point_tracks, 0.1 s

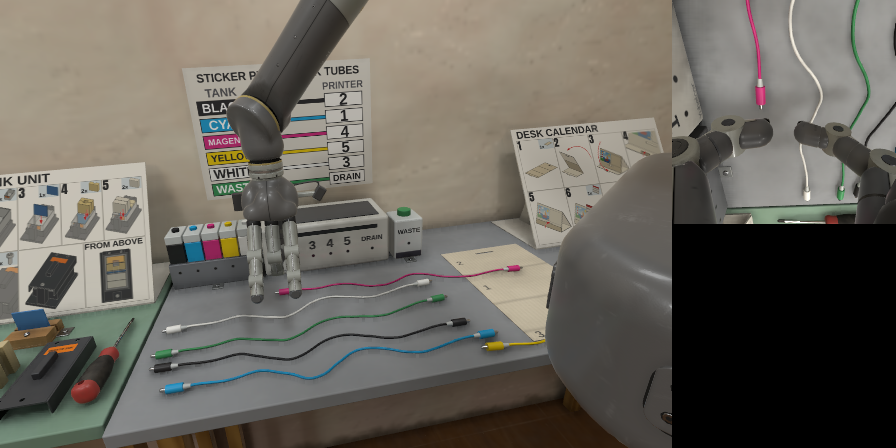R -109 82 702, 7 94 33, 12 32 -94, 18, tips 0 -22 158, 30 125 157, 0 19 160, -30 125 157. Base. Camera 405, -6 -93 -36
0: (270.6, 205.9, 0.663)
1: (278.7, 261.5, 0.720)
2: (278.3, 270.0, 0.684)
3: (0.000, -0.022, 0.158)
4: (0.030, 0.125, 0.157)
5: (0.000, 0.019, 0.160)
6: (-0.030, 0.125, 0.157)
base: (0.000, 0.000, 0.000)

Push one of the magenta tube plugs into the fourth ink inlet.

0: (273.8, 210.4, 0.669)
1: (281.3, 264.9, 0.728)
2: (280.4, 274.2, 0.690)
3: (0.000, -0.024, 0.158)
4: (0.030, 0.124, 0.157)
5: (0.000, 0.022, 0.160)
6: (-0.030, 0.124, 0.157)
